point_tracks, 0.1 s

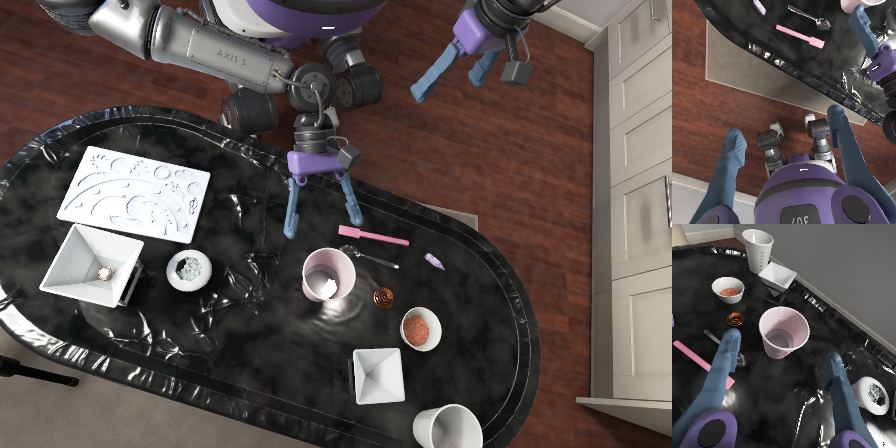R -19 1 633, 9 96 28, -93 18 -32, 100. L 174 -214 593, -24 36 90, -87 33 -36, 100. Camera 1270, 24 -36 -90
0: (316.1, 149.2, 0.599)
1: (356.9, 217.0, 0.653)
2: (287.8, 230.1, 0.614)
10: (497.4, 17.3, 0.485)
11: (417.5, 90.9, 0.571)
12: (477.7, 75.5, 0.615)

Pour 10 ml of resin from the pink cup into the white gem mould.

done
